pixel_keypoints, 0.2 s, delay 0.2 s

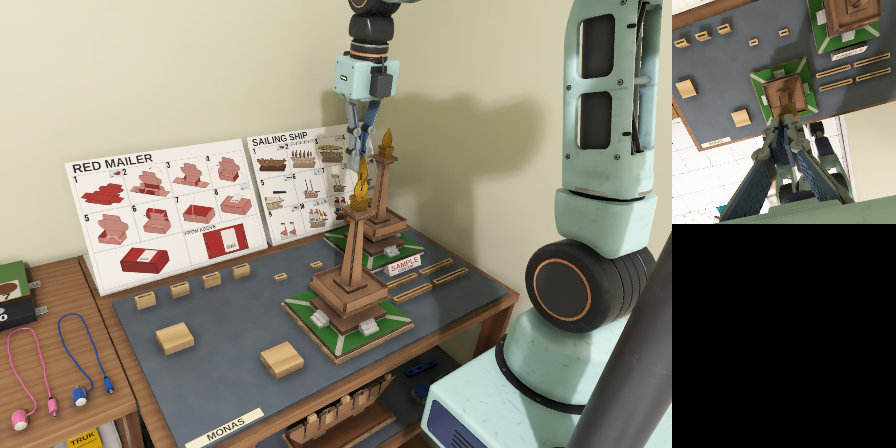R 40 -119 857, -8 87 49, 81 -23 54, 3. Base. Camera 674, 8 -87 -48

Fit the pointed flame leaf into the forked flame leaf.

R526315506516412507523410504 B500500500
